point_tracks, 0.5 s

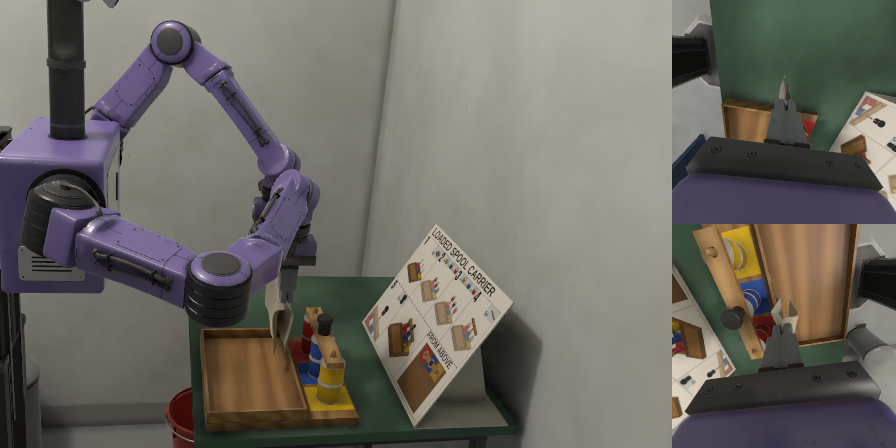R -98 140 1364, -11 94 33, -97 -3 -23, 2. L -146 63 1573, -11 94 32, 97 3 23, 3. Base. Camera 1569, 10 -94 -32
0: (290.3, 237.2, 1.325)
1: (290.7, 294.1, 1.367)
2: (279.4, 294.0, 1.362)
10: (274.9, 200.5, 1.534)
11: (275.5, 250.9, 1.575)
12: (265.6, 250.6, 1.570)
base: (0.000, 0.000, 0.000)

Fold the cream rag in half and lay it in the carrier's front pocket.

0: (304.4, 262.5, 1.218)
1: (304.3, 323.6, 1.259)
2: (292.2, 323.6, 1.254)
10: (284.7, 220.1, 1.426)
11: (285.6, 273.7, 1.468)
12: (274.0, 273.5, 1.462)
